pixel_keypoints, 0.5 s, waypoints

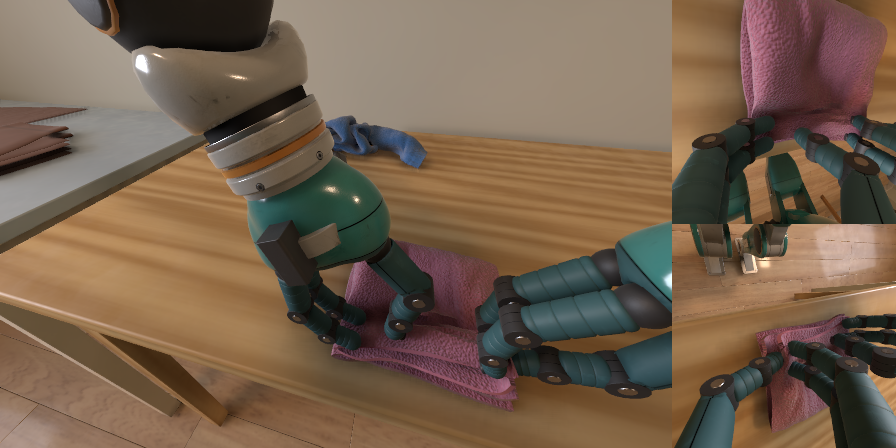R 129 97 175, -42 60 68, -85 -52 -7, 1, tips 0 -8 144, 12 11 146, -12 9 145. L 30 86 203, 39 78 49, 89 -17 -43, 20, tips 0 19 145, 12 -17 147, -12 -18 146. Base. Head 14 39. Camera 230, 0 -78 -63

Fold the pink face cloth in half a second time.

R911632470684717481667700479t500507497i500492497m500494498 L472480499558648499510647506t500500500i500495500m500498501 B500500500 E500500
